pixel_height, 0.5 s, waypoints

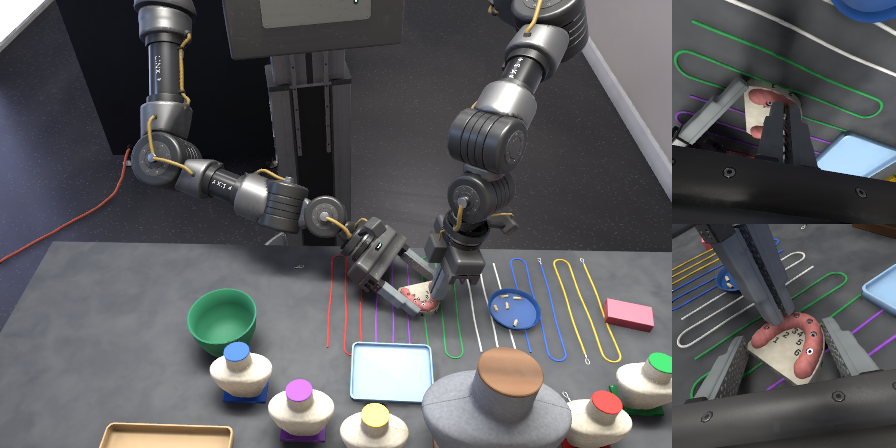R 132 741 602, 78 43 -46, -51 0 -86, 73. L 155 720 589, -20 98 -5, 13 -2 -99, 4. Camera 759, -1 69 72, 100 2 0

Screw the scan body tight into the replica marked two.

R421292017500500500488 L437289039476624494496
